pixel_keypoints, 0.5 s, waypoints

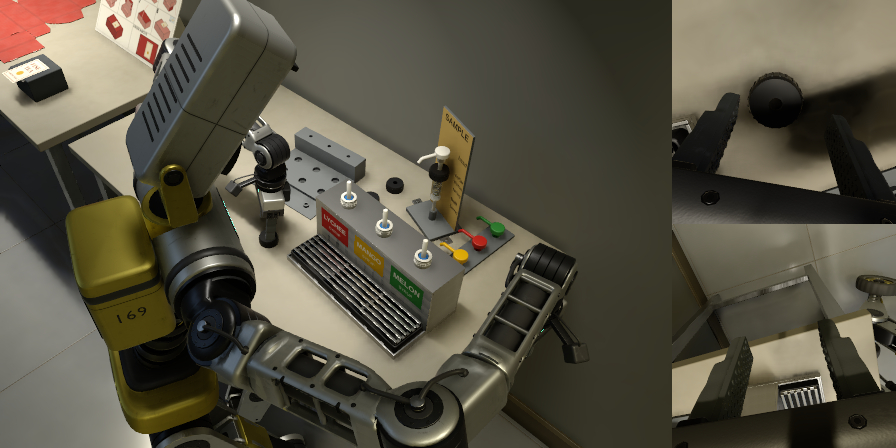R 274 208 938, 0 70 71, -76 47 -45, 50. L -159 -1 1407, -12 72 69, -25 -69 68, 64. Base. Camera 1062, 0 -70 -72

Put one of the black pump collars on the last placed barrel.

R693630500 L433440499427483498436519498 B500500500
